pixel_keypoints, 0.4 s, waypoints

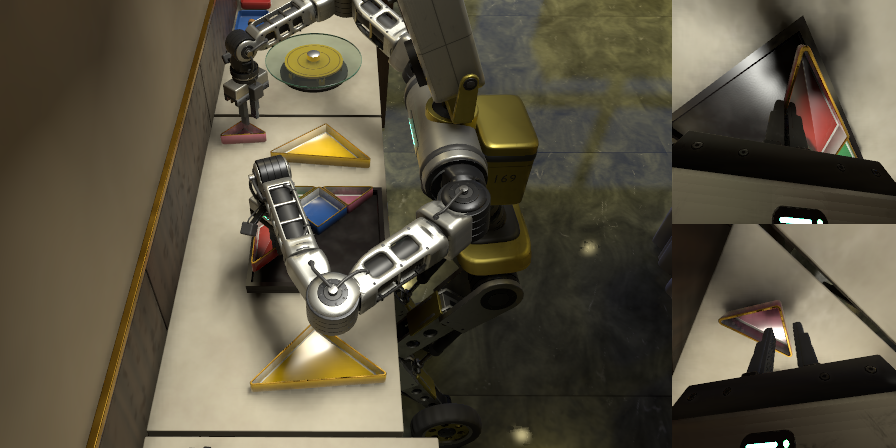R -223 -279 1654, 0 68 74, 64 -56 52, 24. L -119 47 1337, 0 68 74, -71 -52 48, 2. Base. Camera 1085, 0 -68 -74

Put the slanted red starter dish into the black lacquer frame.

R410294512409357512421345511 L440487515441541513446547515 B500500500
